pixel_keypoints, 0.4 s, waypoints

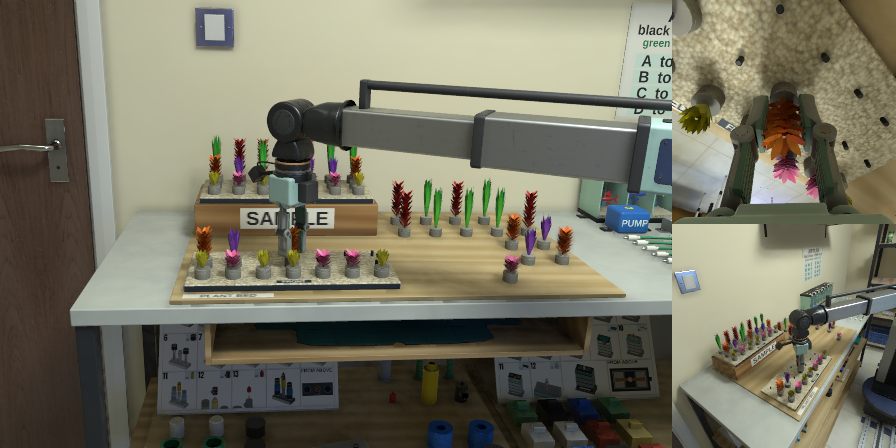R -79 40 1189, -3 96 29, 62 -21 75, 26. Base. Camera 445, 3 -96 -29

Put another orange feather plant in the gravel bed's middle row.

R456439501444541495467528507 B500500500
